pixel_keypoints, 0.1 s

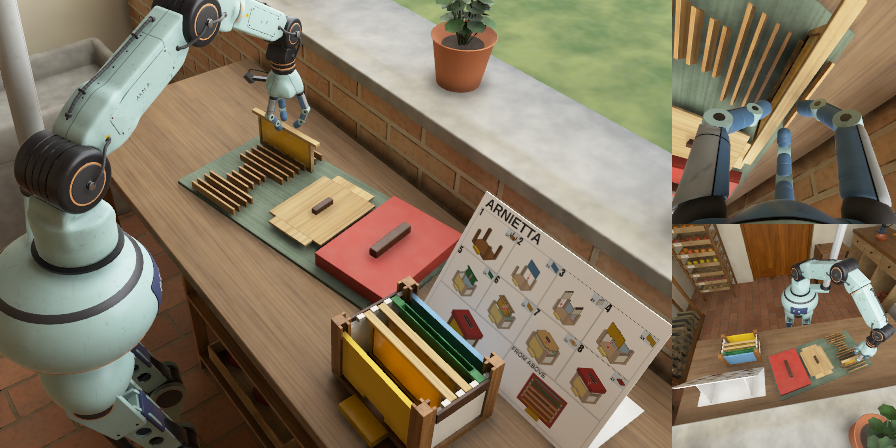R -127 -262 1818, 0 75 66, 68 -48 55, 35, tips 0 -25 147, 22 13 147, -22 13 147. Base. Camera 1131, 0 -75 -66

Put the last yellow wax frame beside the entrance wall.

R447286501443353503456342500t500500500i501501500m500500500 B500500500
